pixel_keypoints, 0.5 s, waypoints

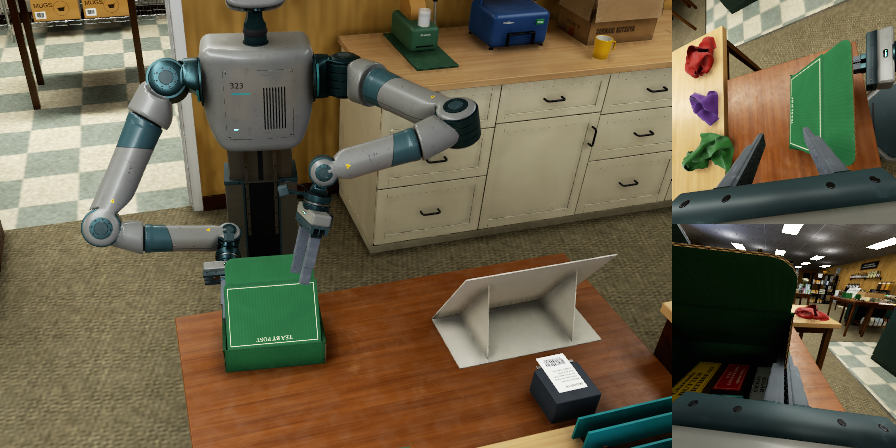R -279 239 1802, 10 77 -63, -100 8 -6, 2. L -86 120 1693, -22 95 21, -31 -27 91, 70. Base. Camera 1339, 2 -82 -58

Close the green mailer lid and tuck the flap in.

R391579500394637500389637500 L431503510432550531435584524 B500500500
